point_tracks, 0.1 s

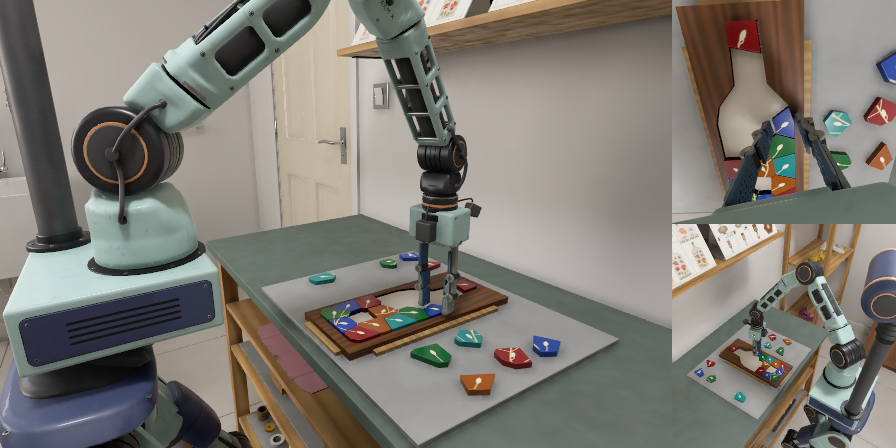R 195 144 815, 3 96 27, 67 18 -72, 42. Base. Camera 419, -3 -96 -27
0: (437.4, 238.6, 0.782)
1: (422.0, 292.4, 0.837)
2: (448.8, 302.3, 0.793)
base: (0.000, 0.000, 0.000)

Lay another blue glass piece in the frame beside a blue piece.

0: (441.7, 232.1, 0.773)
1: (422.4, 285.5, 0.836)
2: (457.1, 298.4, 0.777)
